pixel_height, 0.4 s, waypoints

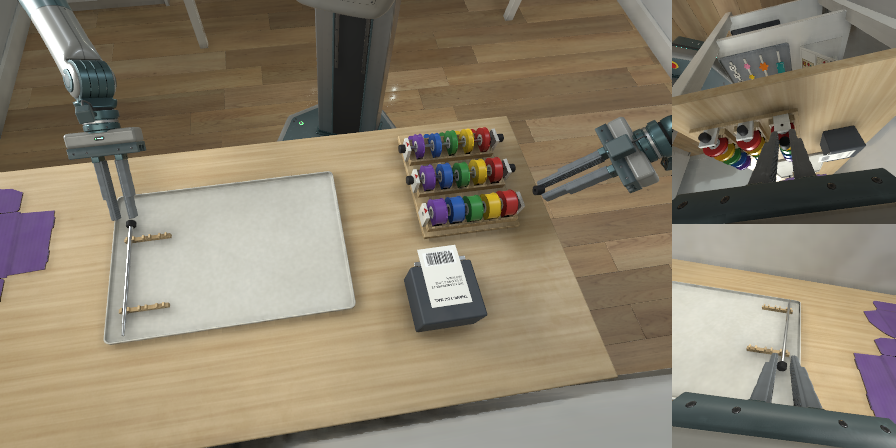R -423 734 372, 12 65 -75, -99 0 -16, 22. L 443 694 413, -67 73 -9, 10 -4 -99, 19. Base. Camera 786, 2 90 43, 100 -2 0

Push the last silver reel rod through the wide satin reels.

R123212051500500500500 L542198041504496500481 B500500500
